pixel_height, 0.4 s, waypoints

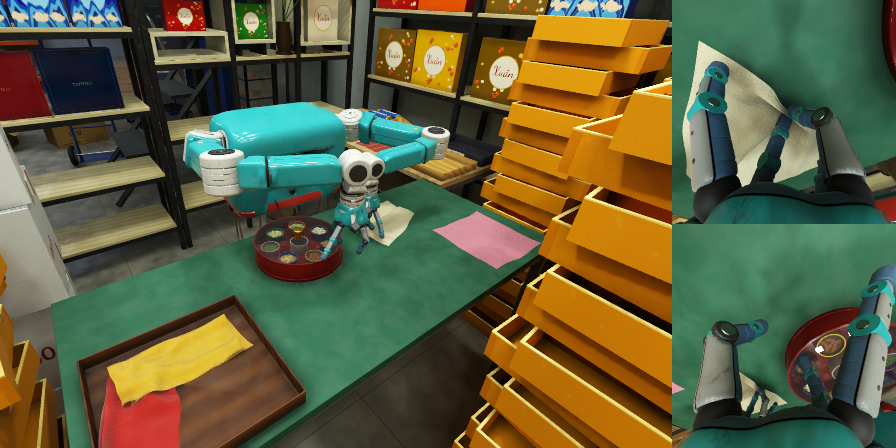R 53 527 762, 0 100 0, -75 0 67, 50, tips 0 -31 123, 95 0 109, 0 32 123, -96 0 108. L 118 623 1013, 0 100 1, -73 1 -68, 0, tips 0 15 125, 75 0 122, 0 3 124, -81 0 120. Base. Camera 648, 2 52 85, 100 -4 0

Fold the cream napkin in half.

R348244120500500500501t500499500i502500499m500500500r500500500 L360230024500492500501t500469477i500500500m500538463r496500497 B500500500
